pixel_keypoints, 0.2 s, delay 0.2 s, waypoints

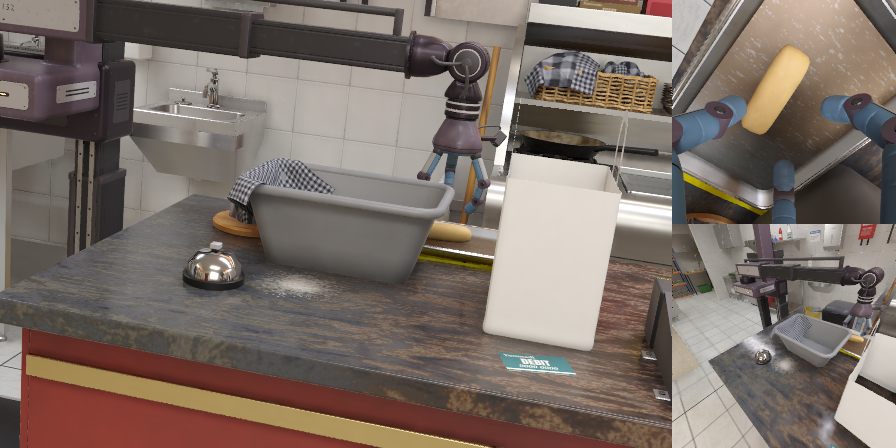R 201 -40 1583, -11 96 25, -5 24 -97, 62, tips 0 -39 147, 34 19 146, -34 20 147. Camera 1335, 11 -96 -25

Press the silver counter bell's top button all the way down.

R625325492613418494617434491t500500500i500500500m500500500
